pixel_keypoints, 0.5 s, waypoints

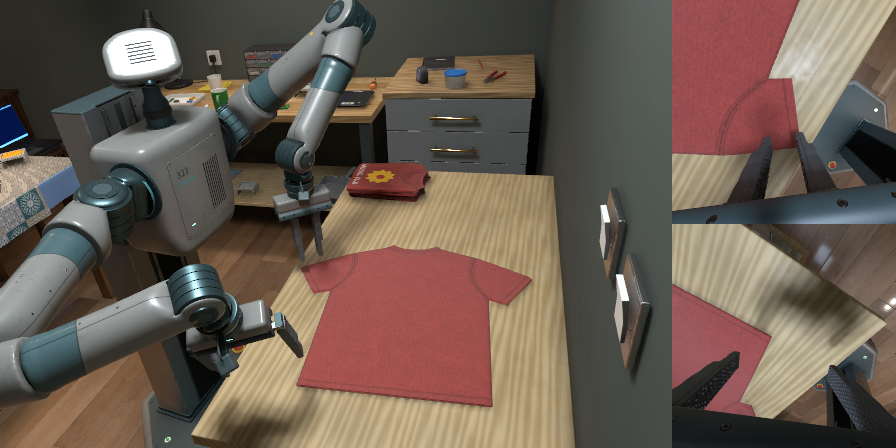R -134 242 930, 23 55 80, -96 27 8, 128. L -64 70 1292, 11 85 51, -94 26 -23, 35. Base. Camera 1572, -10 -85 -51

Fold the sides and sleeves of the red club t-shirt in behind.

R453593574503661538426660549 L467478500 B500500500
